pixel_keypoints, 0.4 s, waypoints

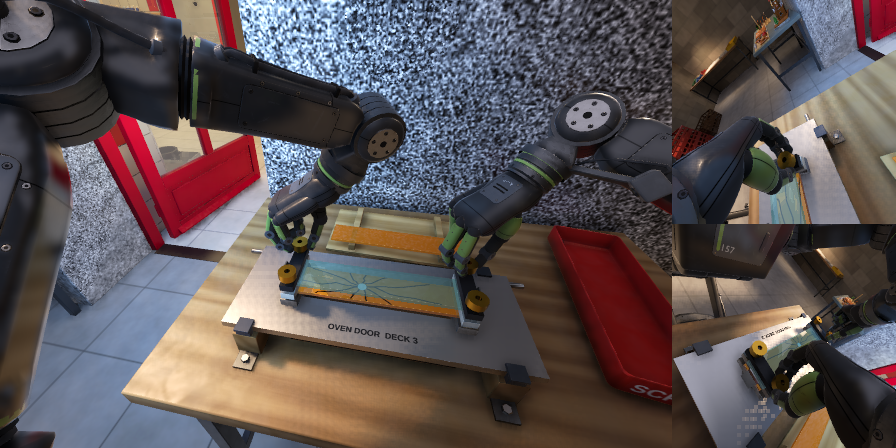R 206 59 420, -2 79 61, -96 16 -23, 18, tips 17 32 124, 25 65 125, 6 64 125, -10 43 56, -22 42 51. L -60 30 460, 0 81 59, 100 1 -2, 18, tips 13 -30 124, 23 -63 125, 5 -64 125, -10 -42 56, -22 -42 51. Base. Camera 430, 0 -80 -59

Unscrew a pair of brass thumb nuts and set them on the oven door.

R660456502638554495625558503t500512496i498492498m500493498r500499500l501500501 L458429500471524499458524498t504486496i499507498m501507497r500500500l500500500 B500500500
